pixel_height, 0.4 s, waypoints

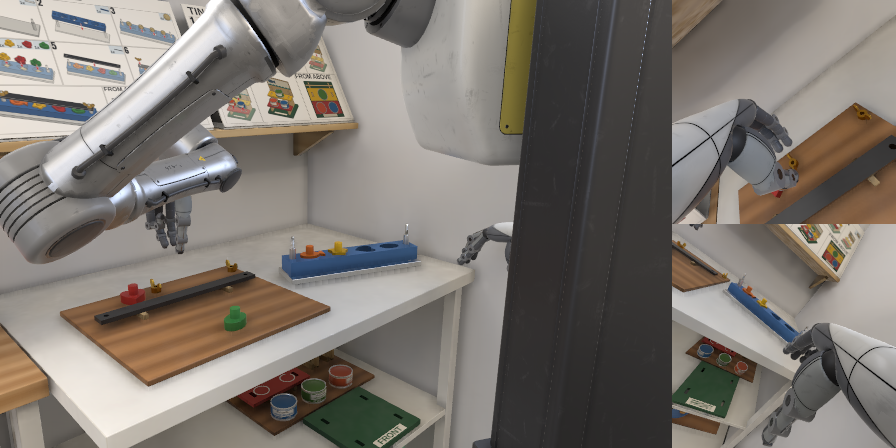R 302 354 965, -20 94 27, -56 -34 76, 104, tips 9 -10 133, 25 112 135, 7 113 135, -11 113 131. L -307 298 972, 1 100 2, 67 1 -75, 34, tips 14 -26 134, 26 -75 135, 7 -76 135, -11 -44 71. Base. Camera 415, 0 25 97, 100 -2 0

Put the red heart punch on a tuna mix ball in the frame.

R486275062500500500500i500500500m500500500r500500500 L135263085498482500499t500501500m500500500r500500499 B500500500
